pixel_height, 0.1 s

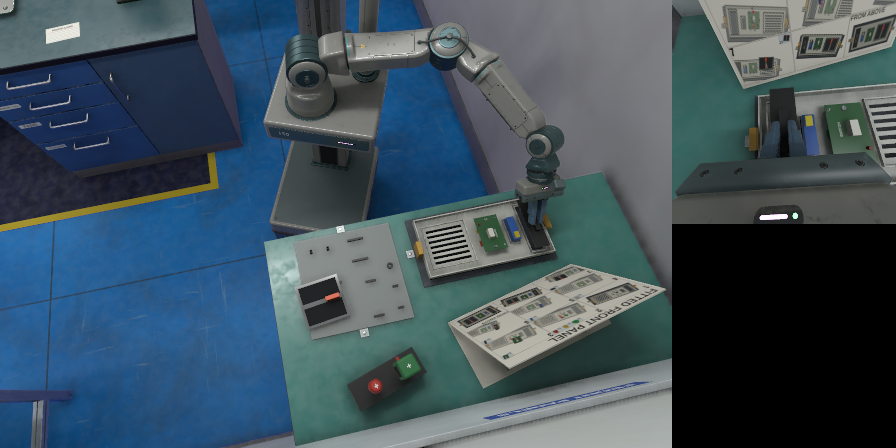R 523 1085 447, 12 79 -60, -98 -1 -20, 11. Base. Camera 1176, -3 93 37, 100 3 0

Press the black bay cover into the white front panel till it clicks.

R534220064500500499489 B500500500
